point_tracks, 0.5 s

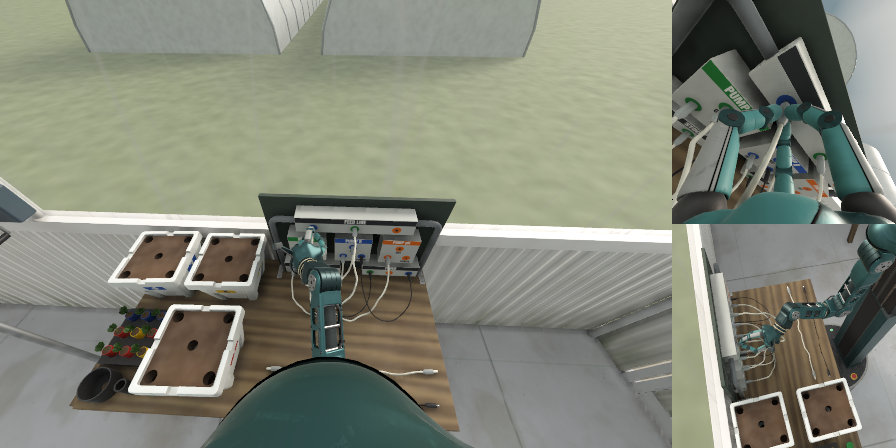R -79 33 769, 4 -56 82, 87 -38 -31, 7, tips 0 -12 151, 8 5 151, -13 7 151. Base. Camera 1694, 0 -67 -74
0: (305.6, 258.5, 0.670)
1: (307.5, 234.8, 0.774)
2: (314.4, 231.7, 0.765)
3: (0.000, -0.012, 0.151)
4: (0.008, 0.005, 0.151)
5: (-0.013, 0.007, 0.151)
base: (0.000, 0.000, 0.000)

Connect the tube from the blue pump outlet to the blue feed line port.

0: (306.4, 252.6, 0.683)
1: (303.0, 232.2, 0.792)
2: (320.4, 224.4, 0.771)
3: (0.000, 0.025, 0.121)
4: (-0.032, -0.019, 0.103)
5: (0.031, -0.019, 0.102)
